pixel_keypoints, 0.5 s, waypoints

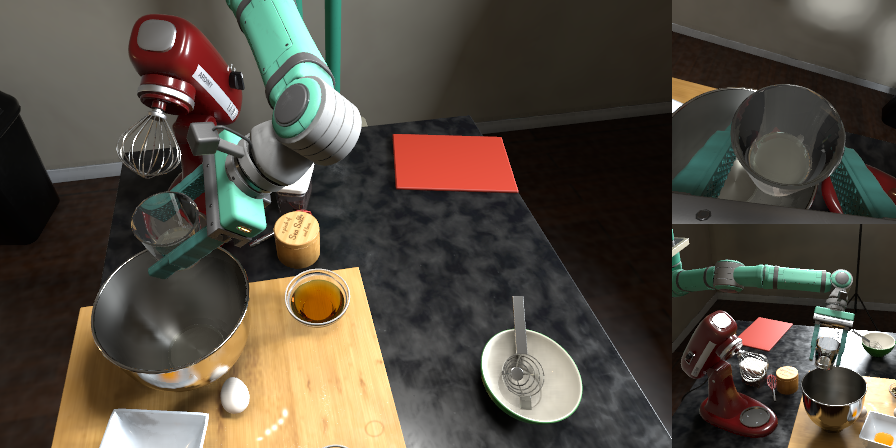R -227 22 600, -76 47 46, -20 -83 52, 75. Camera 748, 1 -66 -75

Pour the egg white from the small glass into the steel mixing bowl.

R391476528339571564309486470
